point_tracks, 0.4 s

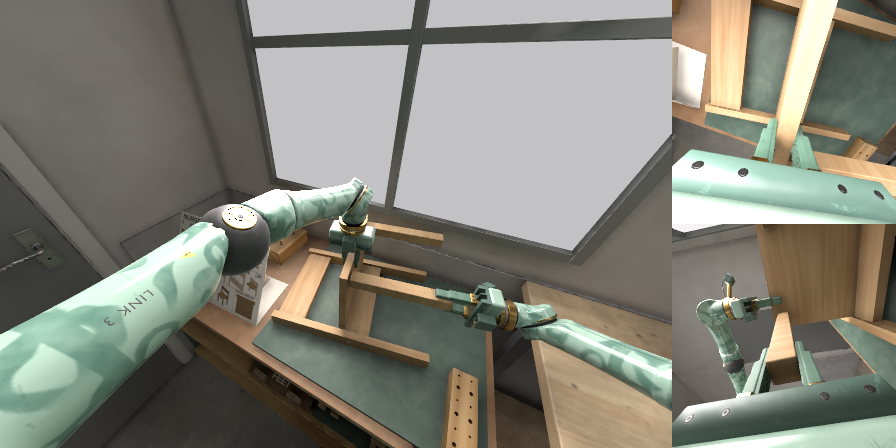R 251 184 549, -96 -17 23, 2 77 64, 32. L 42 106 638, 0 79 61, 96 17 -23, 20. Base. Head 3 36. Camera 735, 0 -81 -59
0: (492.3, 310.5, 0.521)
1: (440.4, 292.0, 0.532)
2: (434.6, 303.6, 0.565)
10: (351.7, 227.4, 0.565)
11: (356.7, 261.8, 0.633)
12: (343.1, 258.9, 0.642)
base: (0.000, 0.000, 0.000)
head: (0.059, 0.635)

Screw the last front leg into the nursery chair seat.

0: (492.0, 311.0, 0.521)
1: (440.6, 304.6, 0.511)
2: (434.0, 293.2, 0.588)
10: (351.9, 227.6, 0.566)
11: (353.4, 261.1, 0.637)
12: (346.6, 259.6, 0.642)
